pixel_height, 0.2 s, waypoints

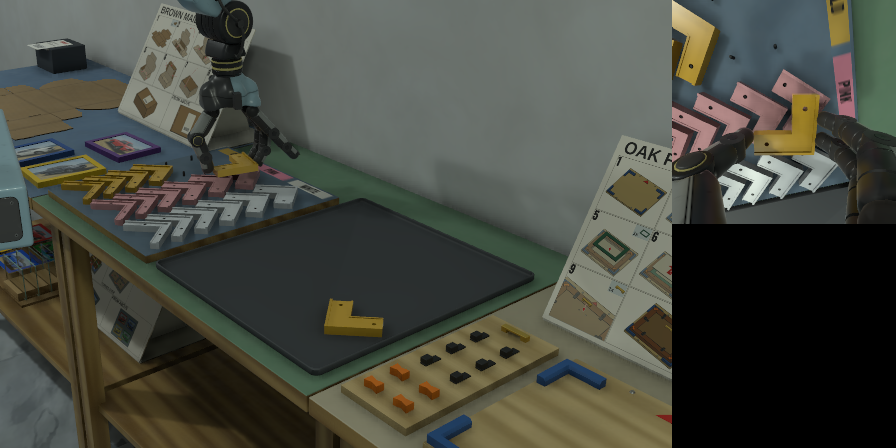R -202 616 1738, 2 100 1, 93 -2 38, 82, tips 0 -53 176, 30 51 178, 0 52 178, -30 117 163. Base. Camera 693, 0 40 92, 100 -1 0

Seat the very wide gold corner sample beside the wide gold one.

R201148077501412500486t500504500i500497500m500498500r500502499 B500500500
